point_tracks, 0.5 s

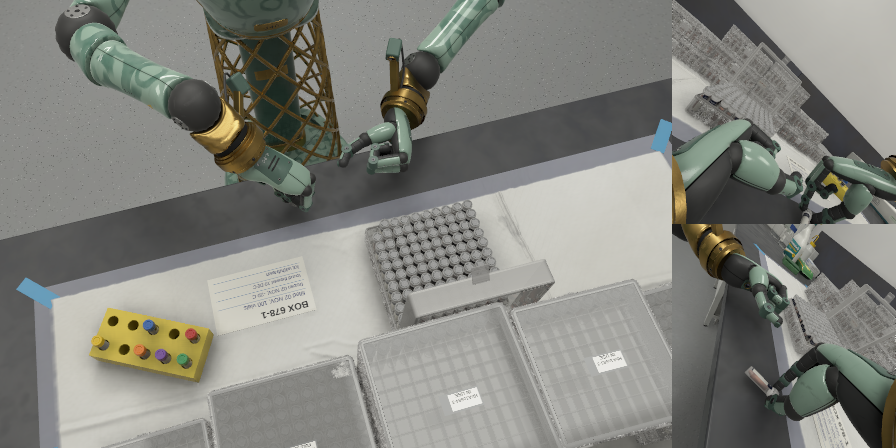R -55 -31 780, 4 41 91, 90 37 -21, 3, tips 13 26 105, 14 47 106, 5 37 57. L 19 -70 756, -86 46 -20, -50 -77 39, 0, tips 13 -26 103, 19 -38 45, 5 -36 42. Camera 705, -2 -44 -90
0: (283.4, 152.8, 0.670)
1: (286.8, 196.5, 0.782)
2: (301.8, 202.7, 0.777)
3: (0.013, 0.026, 0.105)
4: (0.014, 0.047, 0.106)
5: (0.005, 0.037, 0.057)
10: (426.2, 129.5, 0.780)
11: (345.6, 163.4, 0.759)
12: (353.5, 174.7, 0.752)
13: (0.013, -0.026, 0.103)
14: (0.019, -0.038, 0.045)
15: (0.005, -0.036, 0.042)

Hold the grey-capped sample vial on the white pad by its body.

0: (280.7, 154.7, 0.672)
1: (286.9, 197.2, 0.784)
2: (297.7, 205.7, 0.778)
3: (0.014, 0.033, 0.103)
4: (0.014, 0.041, 0.104)
5: (0.005, 0.037, 0.056)
10: (426.1, 129.5, 0.780)
11: (345.4, 163.3, 0.760)
12: (353.5, 174.9, 0.752)
13: (0.013, -0.025, 0.102)
14: (0.019, -0.038, 0.044)
15: (0.005, -0.037, 0.041)
